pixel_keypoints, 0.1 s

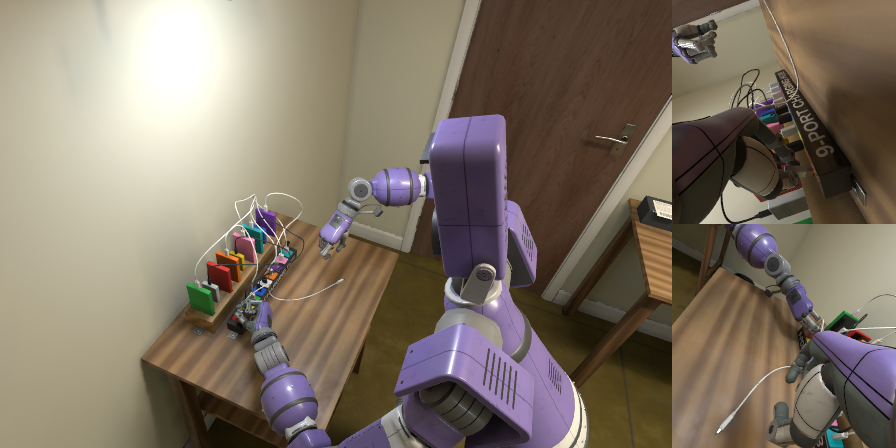R -10 96 1294, -11 76 64, -67 42 -61, 15, tips 18 26 106, 17 69 108, 7 44 74, -10 40 66. L -269 245 1172, -86 -15 48, -47 62 -63, 0, tips 19 -38 124, 27 -54 126, 6 -52 124, -10 -43 55. Base. Camera 1049, 8 -74 -66

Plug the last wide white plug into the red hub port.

R500501500501540502491550498t500499500i500500500m500500500r500500500 L437646503403633503407625503t500474489i493515494m500509495r500500500
